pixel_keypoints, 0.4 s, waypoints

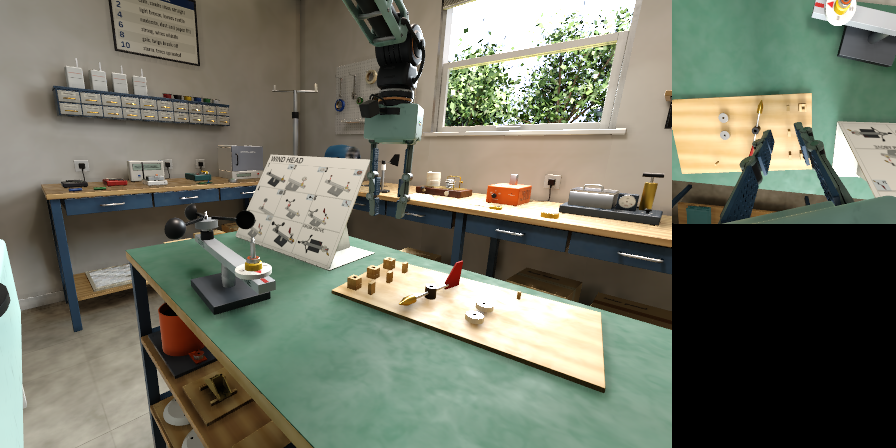R 99 -36 622, -5 98 19, -90 -12 41, 38. Base. Camera 294, 2 -97 -23

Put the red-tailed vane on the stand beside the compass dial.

R594418478604516478574509492
